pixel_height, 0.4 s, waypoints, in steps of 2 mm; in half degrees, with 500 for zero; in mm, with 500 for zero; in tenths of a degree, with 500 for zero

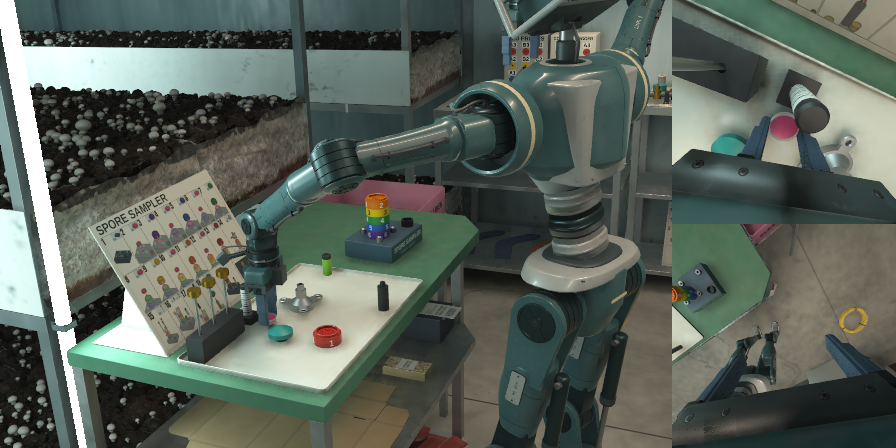R 454 338 2135, 0 100 0, 72 0 70, 110. L -188 768 1599, 0 100 0, 28 0 96, 38. Base. Camera 1653, -2 34 94, 100 6 0

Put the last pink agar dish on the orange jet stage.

R520056658 L280284467501501500497 B500500500
